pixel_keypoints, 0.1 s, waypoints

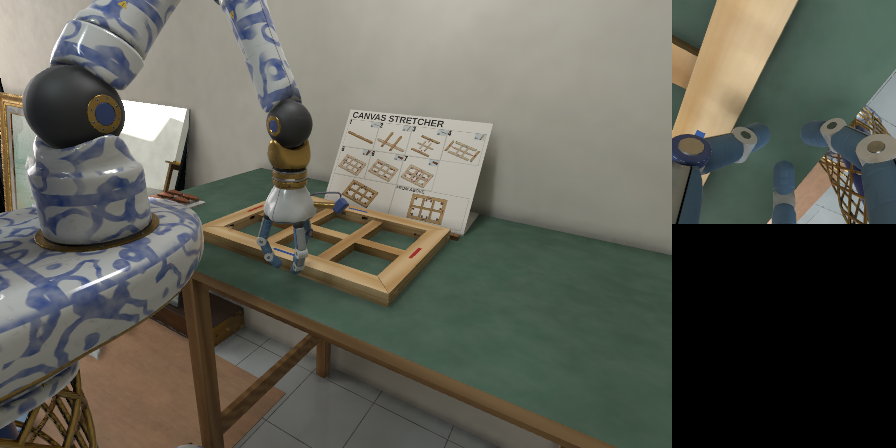R -85 69 744, -4 92 39, -53 31 -79, 29, tips 0 -21 147, 20 11 147, -20 12 147. Base. Camera 404, 3 -92 -38

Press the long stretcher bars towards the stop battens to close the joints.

R453463501461547497446560503t500500500i500500500m500500500 B500499500
